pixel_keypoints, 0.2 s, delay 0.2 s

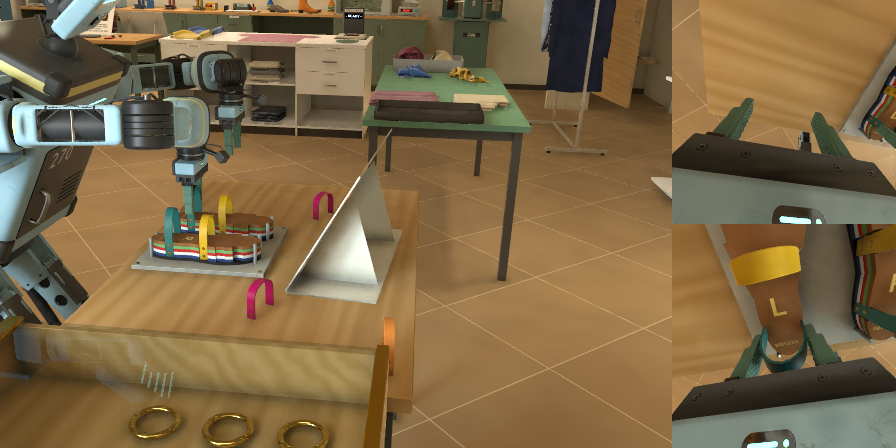R -351 -47 1674, -3 93 36, -11 35 -93, 57. L -287 -216 1901, -1 94 34, -10 34 -93, 81. Base. Camera 636, 2 -93 -35

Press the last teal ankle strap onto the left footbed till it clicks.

R356399500362464496354476503 L396320500393390500402378500 B500500500
